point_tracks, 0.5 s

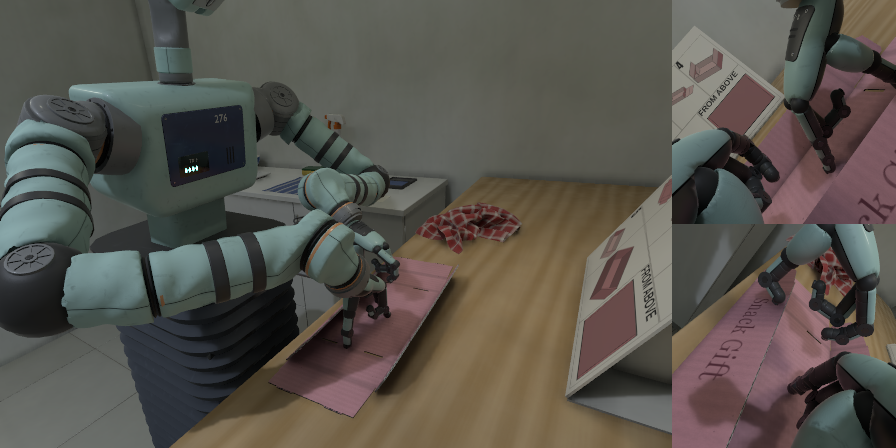R 52 162 617, 8 94 33, 69 -29 66, 60, tips 13 -9 103, 13 89 104, 5 37 62. L 75 104 689, 25 95 18, -69 4 72, 28, tips 12 -11 90, 13 -68 91, 5 -37 63. Base. Camera 376, -8 -94 -34
0: (363.8, 256.5, 0.577)
1: (350.8, 337.8, 0.591)
2: (383.0, 314.4, 0.643)
3: (0.013, -0.009, 0.103)
4: (0.013, 0.089, 0.104)
5: (0.005, 0.037, 0.062)
10: (361.4, 216.9, 0.668)
11: (367.2, 280.8, 0.707)
12: (388.2, 282.6, 0.672)
13: (0.012, -0.011, 0.090)
14: (0.013, -0.068, 0.091)
15: (0.005, -0.037, 0.063)
base: (0.000, 0.000, 0.000)

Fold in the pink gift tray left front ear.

0: (364.5, 258.2, 0.580)
1: (353.5, 336.8, 0.597)
2: (379.2, 318.9, 0.640)
3: (0.013, -0.005, 0.104)
4: (0.015, 0.079, 0.107)
10: (356.0, 191.5, 0.688)
11: (359.0, 253.8, 0.734)
12: (375.2, 257.9, 0.692)
13: (0.013, -0.010, 0.090)
14: (0.013, -0.067, 0.091)
15: (0.005, -0.036, 0.062)
